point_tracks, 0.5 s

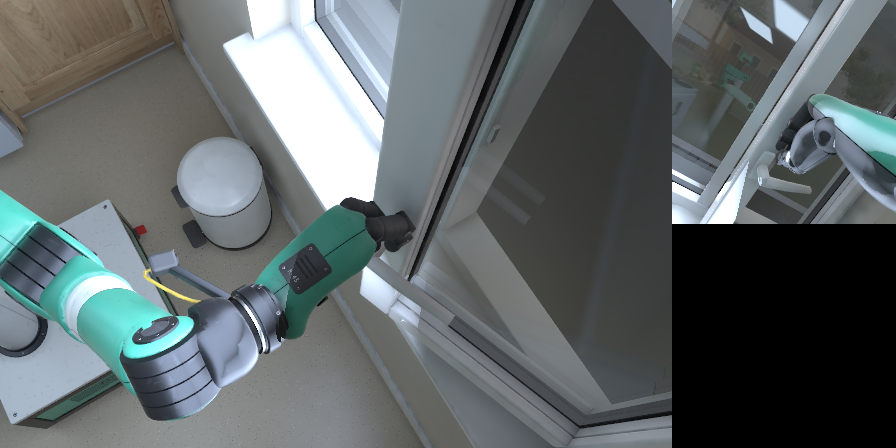R 44 14 762, 49 -6 87, 66 -62 -42, 0, tips 22 45 153, 29 64 154, 6 65 155. Camera 2262, 0 -32 -95
0: (319.6, 246.1, 0.658)
1: (369.8, 241.5, 0.766)
2: (382.5, 230.1, 0.758)
3: (0.022, 0.045, 0.153)
4: (0.029, 0.064, 0.154)
5: (0.006, 0.065, 0.155)

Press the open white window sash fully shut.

0: (369.1, 178.0, 0.680)
1: (415.0, 187.9, 0.786)
2: (428.7, 177.5, 0.777)
3: (0.021, 0.052, 0.152)
4: (0.029, 0.062, 0.154)
5: (0.006, 0.063, 0.154)
